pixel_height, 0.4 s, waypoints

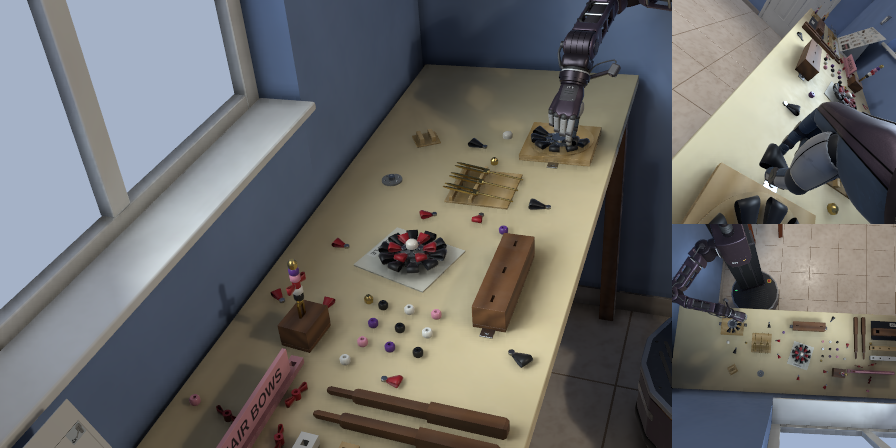R 399 946 1652, -1 100 -1, -49 -2 -87, 8, tips 12 24 105, 13 53 105, 6 37 59, -8 35 53, -18 34 48. Base. Camera 1021, -7 55 83, 99 13 0

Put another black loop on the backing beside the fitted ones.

R582124061501467500496t500503500i500498500m500500500r500500500l500500500 B500500500
